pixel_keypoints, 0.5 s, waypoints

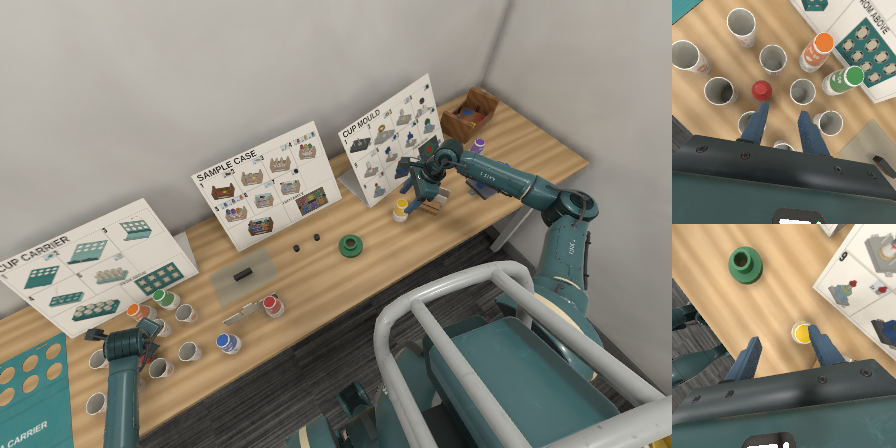R 220 -75 951, -34 51 79, -8 -85 52, 66. L -506 314 810, -35 31 88, 42 -79 45, 42. Base. Camera 936, -8 -51 -85

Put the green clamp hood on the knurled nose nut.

L292692546307675536294711534 B500500500
